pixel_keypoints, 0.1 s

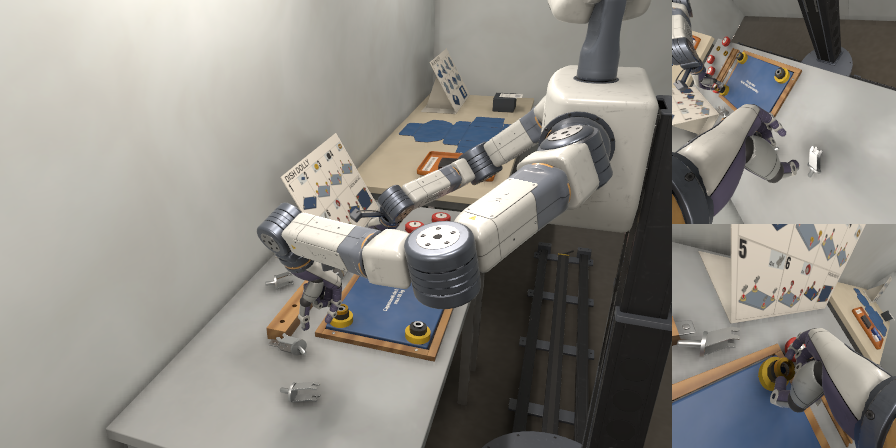R 120 81 1621, 5 90 44, -25 -42 87, 17, tips 17 25 106, 18 69 107, 6 45 63, -10 43 56, -22 41 51. L -36 188 1127, -15 95 28, -72 9 -69, 28, tips 15 -17 124, 15 -76 125, 6 -44 74, -10 -40 66, -21 -39 59. Base. Camera 847, -4 -90 -44

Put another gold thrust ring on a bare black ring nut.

R541486500542546504540540496t500506498i501493498m500499500r500500500l500500500 L490557500t500500500i500501500m500500500r500500500l500500500
